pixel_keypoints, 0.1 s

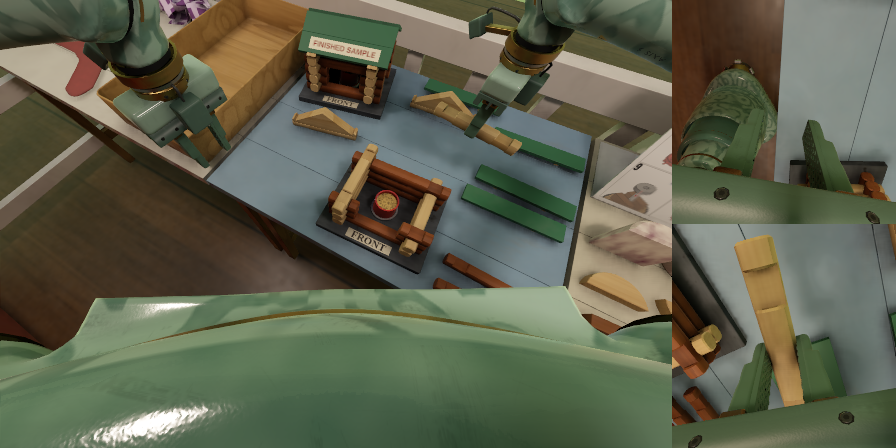R 272 -190 452, 0 39 92, 64 -71 30, 23. L -206 -122 388, 0 38 93, 63 -72 30, 36. Base. Camera 1325, 0 -39 -92

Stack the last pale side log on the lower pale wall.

R683257500636357507640348493 L327289500389374500363406500 B501520443
